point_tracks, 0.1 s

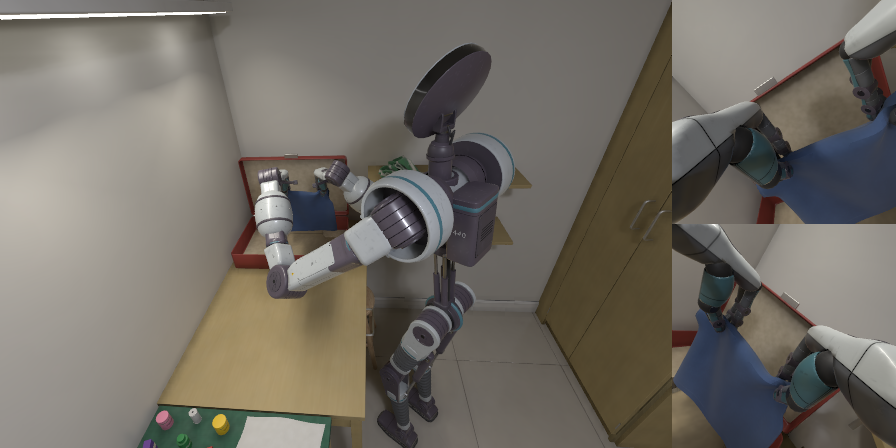R -70 -163 1514, -6 57 82, -38 -77 51, 3, tips 22 40 154, 30 63 155, 5 64 155. L -243 -159 1527, 5 56 83, 6 82 -56, 3, tips 20 -40 153, 32 -63 155, 6 -64 155. Base. Camera 1056, -6 -83 -56
0: (320.9, 171.8, 1.415)
1: (321.3, 191.1, 1.508)
2: (319.6, 187.6, 1.520)
3: (0.022, 0.040, 0.154)
4: (0.030, 0.063, 0.155)
5: (0.005, 0.064, 0.155)
10: (280.3, 173.3, 1.428)
11: (285.0, 192.2, 1.520)
12: (285.2, 188.5, 1.533)
13: (0.020, -0.040, 0.153)
14: (0.032, -0.063, 0.155)
15: (0.006, -0.064, 0.155)
base: (0.000, 0.000, 0.000)

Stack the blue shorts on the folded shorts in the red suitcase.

0: (323.0, 169.8, 1.441)
1: (323.1, 188.0, 1.536)
2: (321.7, 185.0, 1.546)
3: (0.025, 0.070, 0.142)
4: (0.028, 0.043, 0.146)
5: (0.006, 0.054, 0.149)
10: (282.9, 171.2, 1.453)
11: (287.4, 189.0, 1.550)
12: (287.4, 185.9, 1.560)
13: (0.024, -0.070, 0.142)
14: (0.029, -0.044, 0.147)
15: (0.007, -0.053, 0.149)
